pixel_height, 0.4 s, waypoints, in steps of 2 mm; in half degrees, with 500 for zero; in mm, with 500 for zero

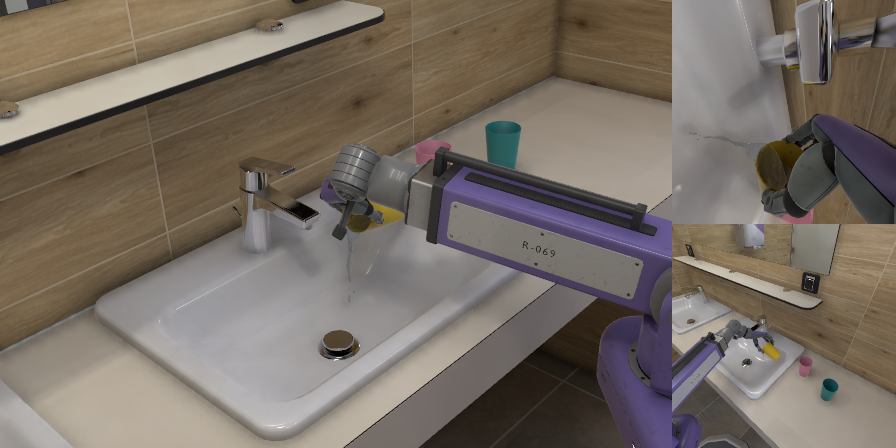R 4 693 1291, 46 74 49, -73 0 69, 63, tips 15 11 123, 21 91 123, 4 87 123, -12 83 120, -28 83 106. Camera 1662, -3 48 87, 100 6 0

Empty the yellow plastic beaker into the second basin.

R370210487525505474485t502540488i499477501m501482497r500500500l500500500
